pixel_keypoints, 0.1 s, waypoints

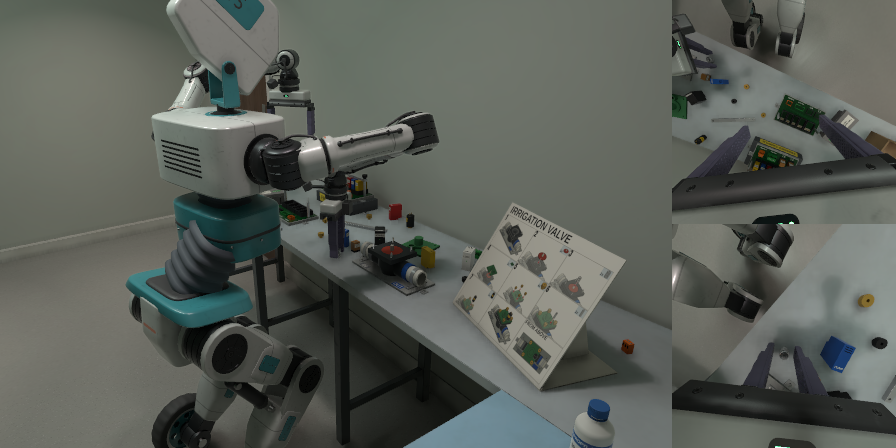R 3 79 1439, 2 93 36, 38 -34 86, 37. L -145 -271 1606, 2 93 37, -91 -13 38, 128. Base. Camera 616, -2 -93 -36

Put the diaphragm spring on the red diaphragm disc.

R499481500496544500504533500 L454322501436374501475379500 B500500500
